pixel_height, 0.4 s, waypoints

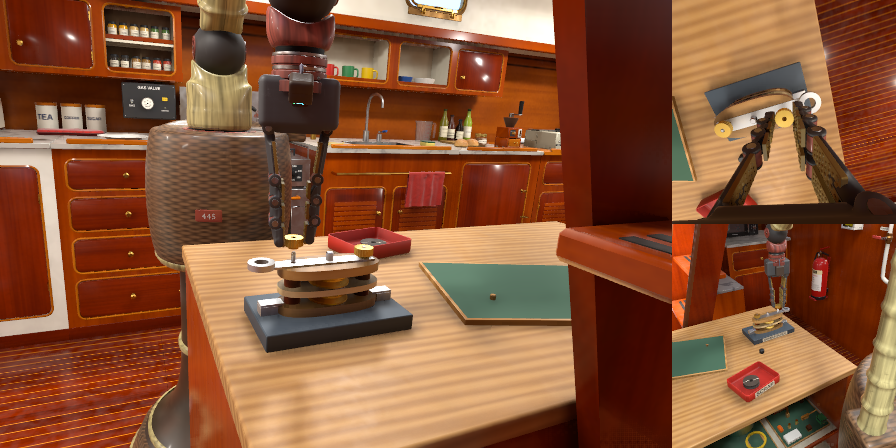R -44 150 556, 0 100 0, -99 0 -15, 24. Base. Camera 285, 1 25 97, 100 -6 0

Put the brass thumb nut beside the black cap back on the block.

R293231128500501501491 B500500500
